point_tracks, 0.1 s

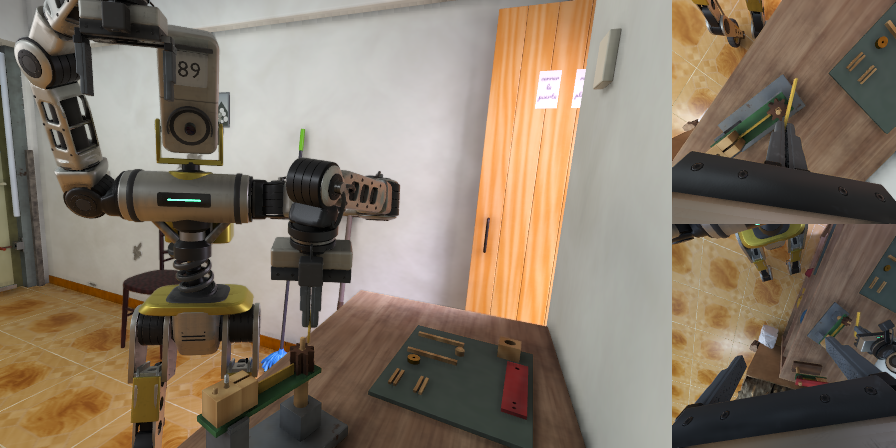R -332 -214 575, -5 99 16, 99 2 16, 110. L -39 142 546, -5 94 33, 100 5 3, 2. Base. Camera 1311, 5 -99 -17
0: (124.1, 8.0, 0.555)
1: (83.0, 85.9, 0.564)
2: (170.9, 92.5, 0.585)
10: (311.7, 243.3, 0.506)
11: (316.5, 316.5, 0.546)
12: (302.2, 316.0, 0.546)
base: (0.000, 0.000, 0.000)

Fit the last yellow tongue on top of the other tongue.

0: (123.9, 8.0, 0.555)
1: (82.9, 86.0, 0.564)
2: (170.7, 92.5, 0.586)
10: (289.2, 237.7, 0.484)
11: (298.7, 315.5, 0.521)
12: (285.8, 313.4, 0.526)
